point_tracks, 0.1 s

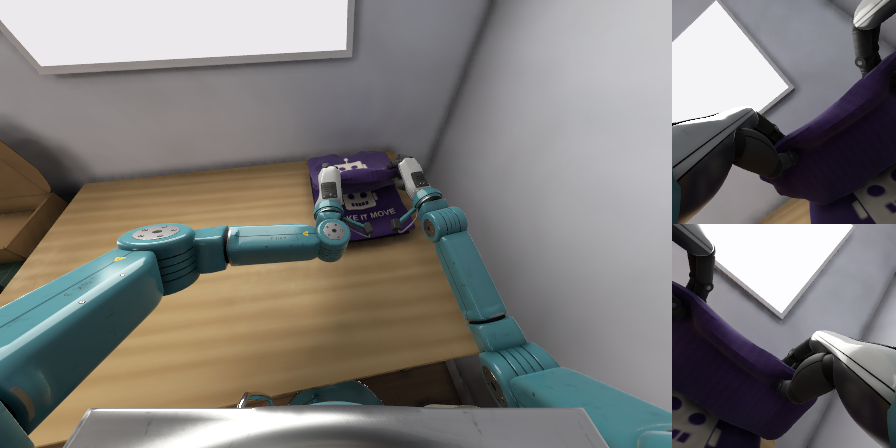R 156 -142 626, -24 -24 94, -10 -96 -27, 2, tips 10 40 123, 22 56 126, 2 60 127. L -12 -119 610, -3 -26 96, 11 96 27, 1, tips 20 -42 123, 20 -60 126, 4 -56 125. Base. Head 0 52. Camera 554, 0 -62 -79
0: (415.5, 173.3, 0.513)
1: (390.9, 176.2, 0.629)
2: (390.6, 168.0, 0.623)
3: (0.010, 0.040, 0.123)
4: (0.022, 0.056, 0.126)
5: (0.002, 0.060, 0.127)
10: (331.4, 183.3, 0.494)
11: (331.1, 183.1, 0.613)
12: (330.2, 175.3, 0.607)
13: (0.020, -0.042, 0.123)
14: (0.020, -0.060, 0.126)
15: (0.004, -0.056, 0.125)
base: (0.000, 0.000, 0.000)
head: (0.000, 0.908)

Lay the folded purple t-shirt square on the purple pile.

0: (416.1, 179.1, 0.515)
1: (391.4, 180.2, 0.630)
2: (391.2, 173.0, 0.625)
3: (0.020, 0.077, 0.102)
4: (0.019, 0.029, 0.112)
5: (0.005, 0.043, 0.118)
10: (332.2, 189.3, 0.495)
11: (331.8, 187.6, 0.613)
12: (331.0, 180.2, 0.607)
13: (0.020, -0.076, 0.103)
14: (0.019, -0.032, 0.112)
15: (0.005, -0.045, 0.119)
